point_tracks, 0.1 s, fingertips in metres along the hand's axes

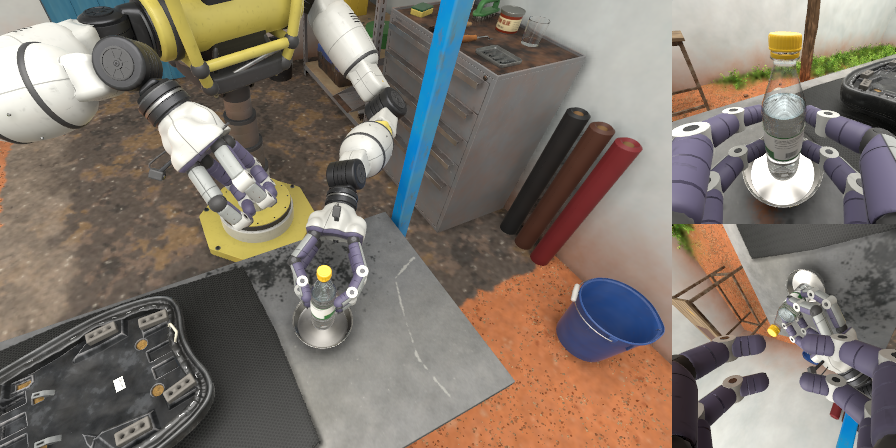R -144 -26 719, 61 72 32, -14 -29 95, 44, tips 29 -35 211, 29 35 211, -29 34 210, -29 -34 211. L -29 174 838, -17 90 -39, -99 -15 8, 49, tips 29 37 234, 29 -38 234, -29 -38 234, -29 38 234. Camera 868, 4 -66 -75
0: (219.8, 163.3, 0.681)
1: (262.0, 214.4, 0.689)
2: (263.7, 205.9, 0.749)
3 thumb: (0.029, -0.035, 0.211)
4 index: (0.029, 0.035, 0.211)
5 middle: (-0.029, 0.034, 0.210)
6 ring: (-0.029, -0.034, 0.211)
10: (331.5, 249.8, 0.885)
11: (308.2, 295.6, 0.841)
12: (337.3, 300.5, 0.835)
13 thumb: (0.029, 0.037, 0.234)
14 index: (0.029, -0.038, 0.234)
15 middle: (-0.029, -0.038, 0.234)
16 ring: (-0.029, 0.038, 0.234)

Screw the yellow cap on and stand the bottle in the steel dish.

0: (219.8, 163.2, 0.681)
1: (262.0, 214.3, 0.689)
2: (263.7, 205.8, 0.750)
5 middle: (-0.029, 0.034, 0.211)
6 ring: (-0.029, -0.035, 0.211)
10: (331.8, 249.5, 0.885)
11: (311.5, 295.8, 0.840)
12: (334.4, 299.6, 0.835)
13 thumb: (0.029, 0.026, 0.231)
14 index: (0.029, -0.022, 0.229)
15 middle: (-0.029, -0.021, 0.228)
16 ring: (-0.029, 0.020, 0.229)
